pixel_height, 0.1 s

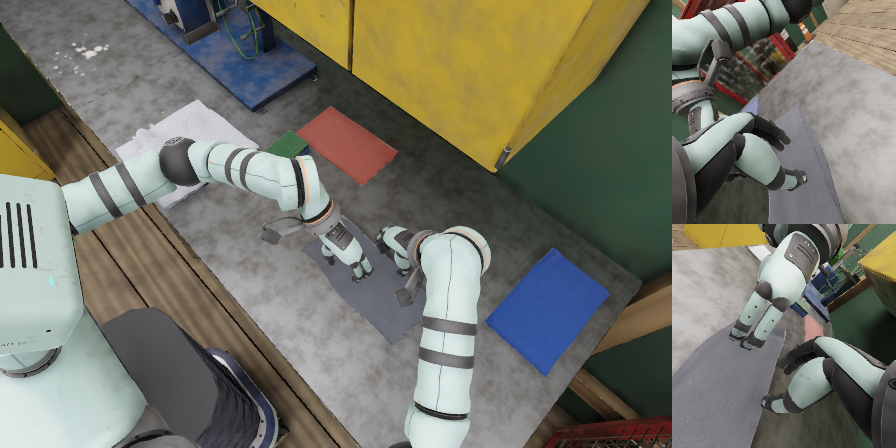R 99 674 305, 0 100 1, -50 -1 87, 41, tips 12 13 105, 18 65 106, 4 66 105. L 11 672 287, 0 100 -1, -84 0 55, 40, tips 13 -13 105, 18 -66 105, 3 -65 106. Camera 738, 0 87 49, 100 1 0

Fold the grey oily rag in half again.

R384253061500481500499t500500500i500500500m500500500 L349275063500519499501t500500500i500500500m499500500
